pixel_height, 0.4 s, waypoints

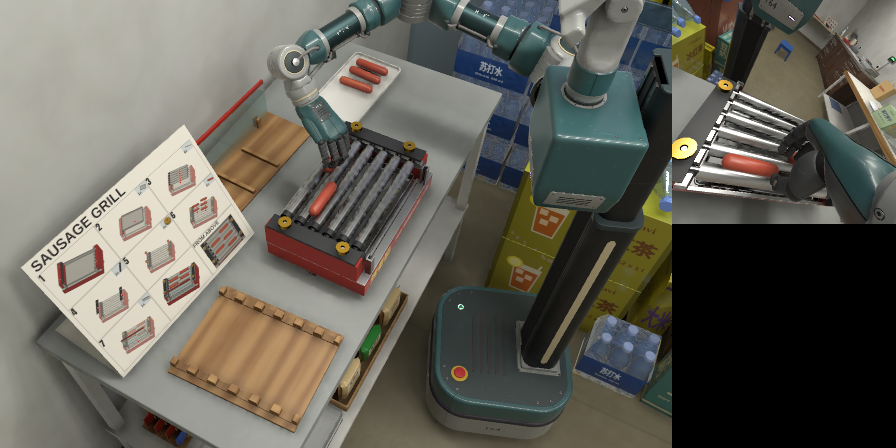R -4 1035 1002, 1 100 2, 72 1 -70, 33, tips 15 23 124, 21 70 126, 4 71 125, -13 72 122, -28 73 110. Base. Camera 1196, 1 79 61, 100 -1 0

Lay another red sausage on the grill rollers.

R341107157499555501501t500500500i500500500m500500500r500500500l500500500 B500500500
